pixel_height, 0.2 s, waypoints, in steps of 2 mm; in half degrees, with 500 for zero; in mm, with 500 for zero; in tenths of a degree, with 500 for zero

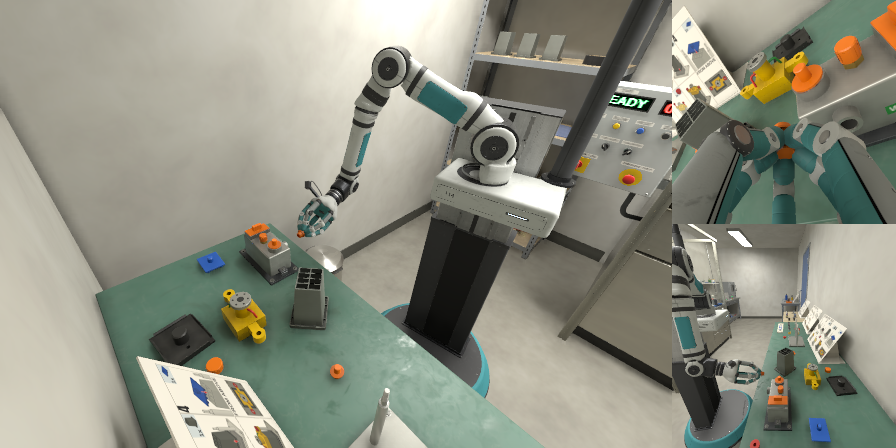R -78 582 810, -55 31 -77, 20 95 23, 10, tips 0 -11 146, 12 -4 147, 8 11 146, -8 11 147, -11 -4 146. Base. Camera 1559, 2 57 82, 100 -4 0

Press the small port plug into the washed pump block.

R301234469496514502508t500522485i468511473m482473475r520475476l528510477 B500500500
